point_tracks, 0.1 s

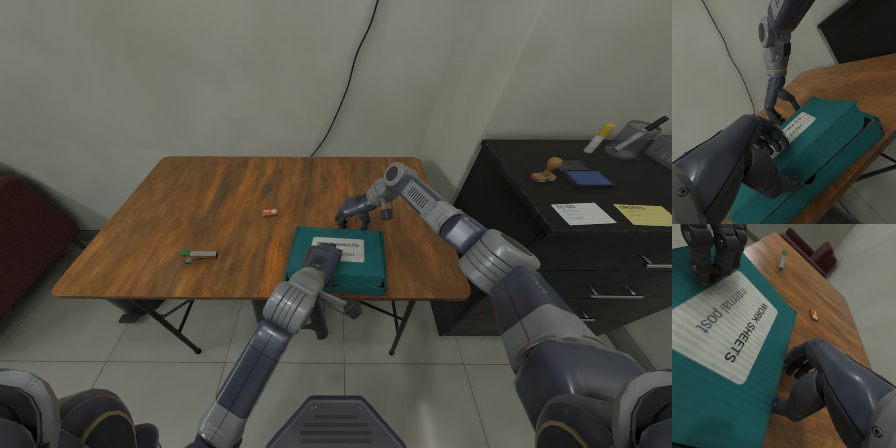R 54 15 792, 0 66 75, -99 -12 11, 40, tips 14 19 124, 21 74 126, 4 74 125, -12 74 121, -28 76 110. L -9 118 635, 10 37 92, -28 90 -33, 44, tips 15 -15 125, 21 -75 125, 4 -74 125, -12 -75 122, -28 -77 109. Base. Head 0 48. Camera 638, 0 -67 -75
0: (353.8, 200.6, 0.702)
1: (360.9, 228.8, 0.789)
2: (342.5, 226.5, 0.795)
3: (0.014, 0.019, 0.124)
4: (0.021, 0.074, 0.126)
5: (0.004, 0.074, 0.125)
6: (-0.012, 0.074, 0.121)
7: (-0.028, 0.076, 0.110)
10: (324.9, 257.0, 0.525)
11: (327.8, 280.3, 0.625)
12: (335.0, 256.6, 0.646)
13: (0.015, -0.015, 0.125)
14: (0.021, -0.075, 0.125)
15: (0.004, -0.074, 0.125)
16: (-0.012, -0.075, 0.122)
17: (-0.028, -0.077, 0.109)
base: (0.000, 0.000, 0.000)
head: (0.001, 0.838)

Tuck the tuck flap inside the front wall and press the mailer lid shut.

0: (353.0, 201.5, 0.700)
1: (360.3, 229.7, 0.787)
2: (341.6, 227.6, 0.793)
3: (0.017, 0.019, 0.124)
4: (0.023, 0.076, 0.126)
10: (324.3, 257.4, 0.530)
11: (328.6, 276.4, 0.634)
12: (333.9, 258.9, 0.649)
13: (0.016, -0.034, 0.122)
14: (0.021, -0.074, 0.125)
head: (-0.002, 0.839)
